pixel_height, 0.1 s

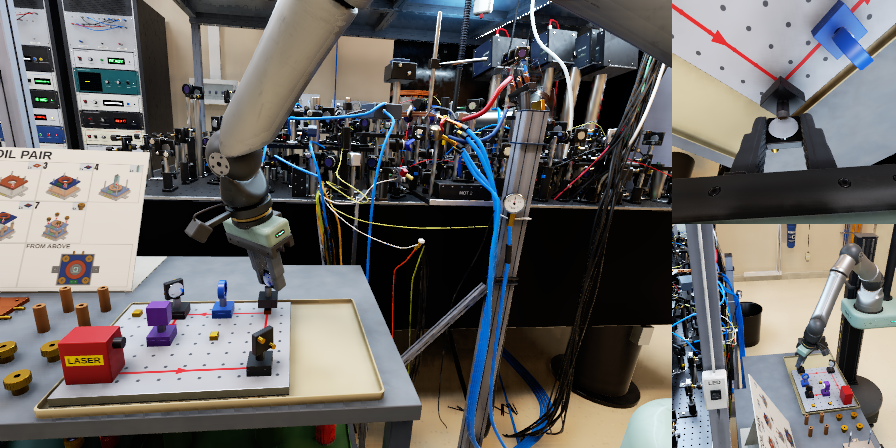R -101 256 543, 18 96 23, -79 0 62, 29. Camera 334, 1 27 96, 100 -4 0

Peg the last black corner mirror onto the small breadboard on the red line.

R270280076499501501490
